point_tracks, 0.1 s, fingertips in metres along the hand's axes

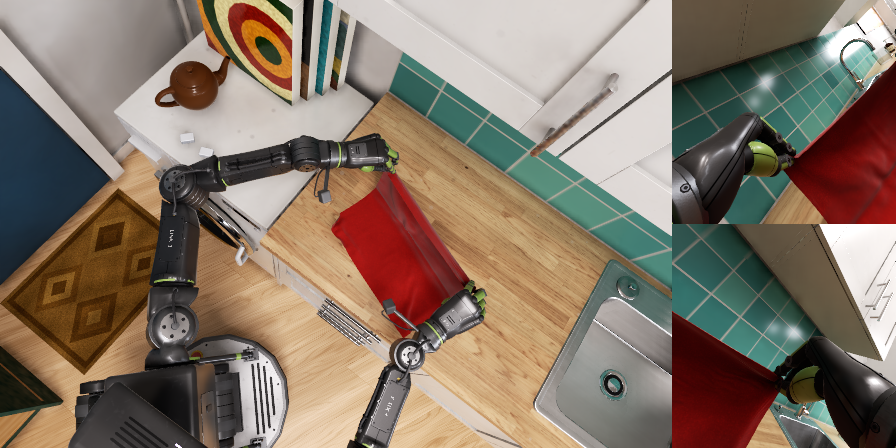R 314 148 1001, 61 -29 73, 51 -56 -65, 0, tips 14 40 124, 26 48 125, 3 45 125, -10 43 56, -22 42 51. L 133 -139 1070, 60 15 79, -79 26 56, 0, tips 15 -40 125, 24 -48 125, 6 -49 126, -10 -43 56, -22 -42 51. Camera 2083, 10 -29 -95
0: (450.0, 310.8, 0.913)
1: (469.1, 289.7, 1.008)
2: (475.4, 285.7, 0.995)
3 thumb: (0.014, 0.040, 0.124)
4 index: (0.026, 0.048, 0.125)
5 middle: (0.003, 0.045, 0.125)
6 ring: (-0.010, 0.043, 0.056)
7 little: (-0.022, 0.042, 0.051)
10: (362.5, 152.7, 0.976)
11: (386.1, 167.5, 1.076)
12: (393.1, 164.8, 1.064)
13 thumb: (0.015, -0.040, 0.125)
14 index: (0.024, -0.048, 0.125)
15 middle: (0.006, -0.049, 0.126)
16 ring: (-0.010, -0.043, 0.056)
17 little: (-0.022, -0.042, 0.051)

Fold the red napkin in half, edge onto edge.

0: (449.0, 310.7, 0.937)
1: (468.1, 289.3, 1.030)
2: (474.1, 285.5, 1.017)
3 thumb: (0.017, 0.058, 0.117)
4 index: (0.021, 0.039, 0.121)
5 middle: (0.005, 0.039, 0.121)
7 little: (-0.021, 0.041, 0.052)
10: (363.6, 155.8, 0.998)
11: (386.5, 169.7, 1.098)
12: (393.4, 167.1, 1.087)
13 thumb: (0.016, -0.053, 0.121)
14 index: (0.023, -0.044, 0.123)
15 middle: (0.005, -0.043, 0.123)
